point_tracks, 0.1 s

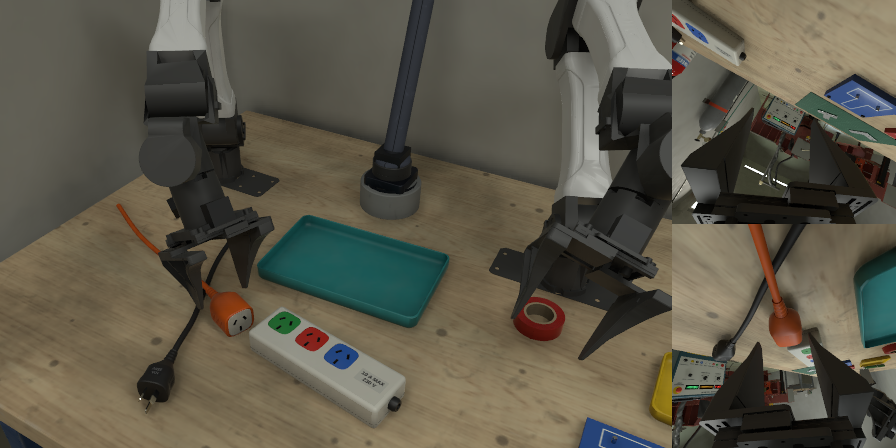R -146 83 778, 32 93 15, 77 -35 53, 61. L 223 109 639, -54 84 -12, 84 51 -18, 75. Camera 566, 0 -82 -57
0: (185.4, 199.5, 0.760)
1: (190.7, 302.4, 0.757)
2: (246.8, 276.2, 0.799)
10: (606.4, 231.4, 0.653)
11: (592.5, 353.6, 0.630)
12: (509.8, 303.9, 0.647)

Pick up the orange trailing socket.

0: (191.0, 211.7, 0.763)
1: (195.6, 314.3, 0.759)
2: (251.1, 287.9, 0.803)
